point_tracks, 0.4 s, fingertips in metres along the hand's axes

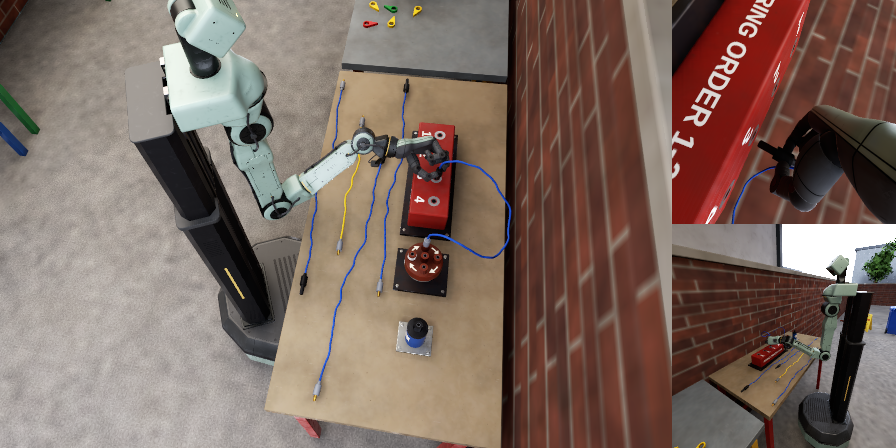R 326 -153 1574, 66 74 -15, 75 -62 21, 6, tips 23 38 128, 24 71 130, 8 54 75, -14 53 66. Base. Camera 2345, -6 -48 -88
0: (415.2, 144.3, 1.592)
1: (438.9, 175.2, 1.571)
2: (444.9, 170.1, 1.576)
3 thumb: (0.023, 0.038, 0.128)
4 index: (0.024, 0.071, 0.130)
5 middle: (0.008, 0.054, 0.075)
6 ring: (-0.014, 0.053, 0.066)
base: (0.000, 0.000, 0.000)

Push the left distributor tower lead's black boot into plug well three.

0: (414.0, 143.4, 1.604)
1: (439.0, 172.5, 1.578)
2: (443.5, 168.6, 1.584)
3 thumb: (0.025, 0.052, 0.122)
4 index: (0.027, 0.058, 0.123)
6 ring: (-0.014, 0.052, 0.067)
